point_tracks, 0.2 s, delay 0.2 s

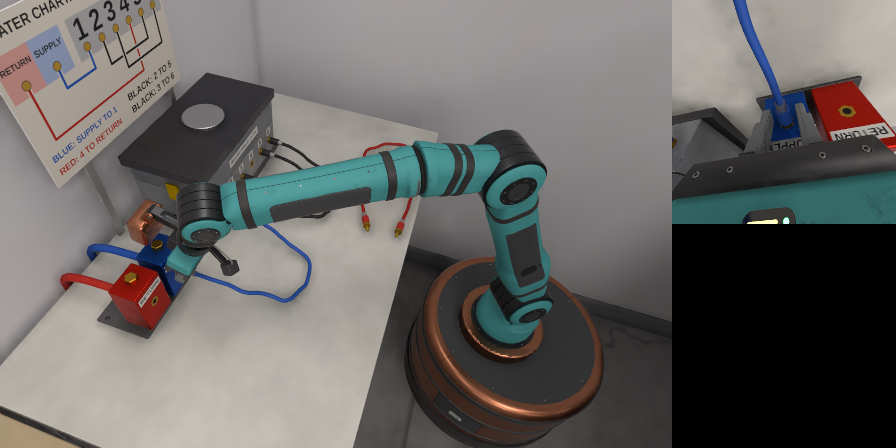R -312 94 876, -40 50 76, -31 71 -63, 33. Camera 821, 6 -65 -76
0: (193.7, 241.1, 0.785)
1: (191.8, 258.6, 0.893)
2: (178.4, 278.2, 0.860)

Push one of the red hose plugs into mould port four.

0: (220.5, 220.2, 0.770)
1: (212.0, 241.7, 0.875)
2: (202.1, 261.8, 0.841)
